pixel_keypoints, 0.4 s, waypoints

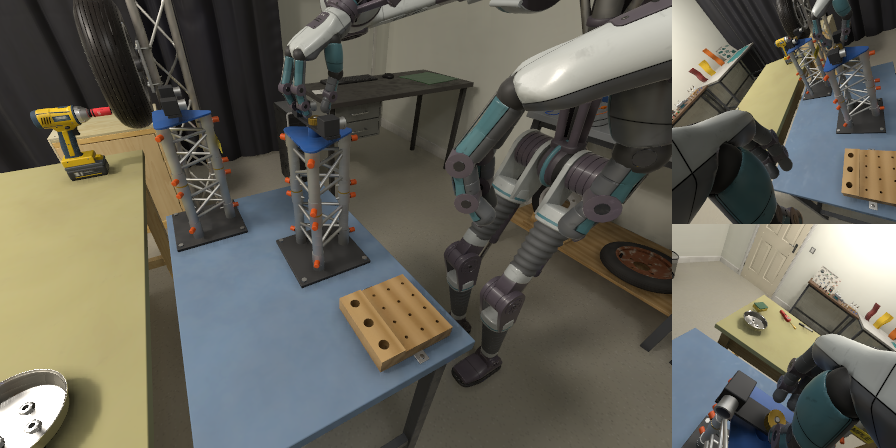R -44 -241 630, -4 81 59, -87 26 -42, 27, tips 21 33 153, 34 79 155, 9 80 154. L 167 -13 266, 1 80 60, 91 24 -33, 48, tips 21 -24 153, 34 -92 155, 10 -93 155. Base. Camera 1283, -1 -80 -60

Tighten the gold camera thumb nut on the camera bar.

R476220508483317518472326485t500501500i500503500m500502500 L761239504740489500646460505t500500500
